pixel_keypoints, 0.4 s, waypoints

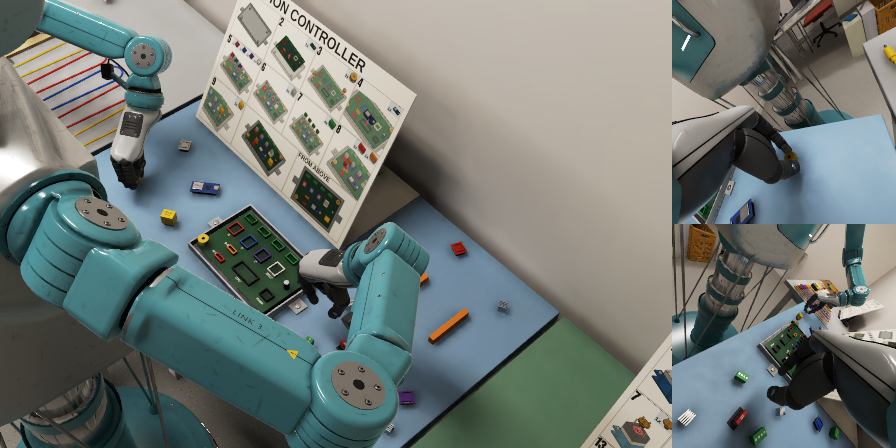R -19 119 1233, -1 62 78, -77 -50 39, 11, tips 15 28 124, 15 65 125, 6 43 74. L -354 -80 1461, -2 65 76, 23 -74 63, 5, tips 15 -31 124, 16 -58 125, 7 -43 72. Base. Camera 1917, 1 -63 -78

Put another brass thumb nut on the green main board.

R486547500493625501479610499t500500500i500500500m500499500 L312359469323429470322441472t501488497i502510497m500500496
